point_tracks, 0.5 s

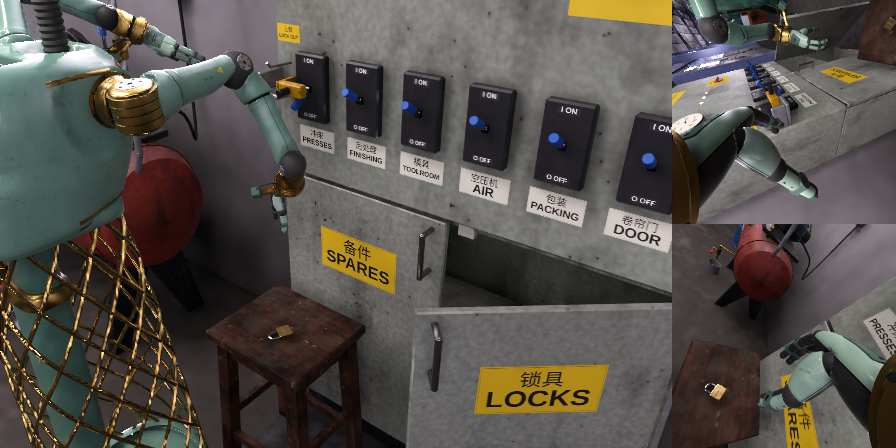R -124 -6 1353, 1 88 48, -27 -46 85, 56, tips 13 5 105, 18 74 105, 3 74 105. L -360 -399 1465, 52 19 83, -78 -29 56, 81, tips 13 10 103, 18 -89 104, 3 -90 105. Camera 1498, -1 -88 -48
0: (277.2, 171.6, 1.296)
1: (283.3, 228.3, 1.321)
2: (276.7, 213.0, 1.385)
3: (0.013, 0.005, 0.105)
4: (0.018, 0.074, 0.105)
5: (0.003, 0.074, 0.105)
10: (149.4, 37.7, 1.365)
11: (174.9, 56.8, 1.493)
12: (201.1, 62.6, 1.437)
13: (0.013, 0.010, 0.103)
14: (0.018, -0.089, 0.104)
15: (0.003, -0.090, 0.105)

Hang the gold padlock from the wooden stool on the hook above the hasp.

0: (274.9, 191.0, 1.349)
1: (283.7, 244.5, 1.377)
2: (272.9, 229.9, 1.437)
4: (0.018, 0.074, 0.106)
5: (0.003, 0.073, 0.105)
10: (149.7, 37.7, 1.365)
11: (175.0, 56.8, 1.493)
12: (201.4, 62.7, 1.437)
15: (0.003, -0.089, 0.105)
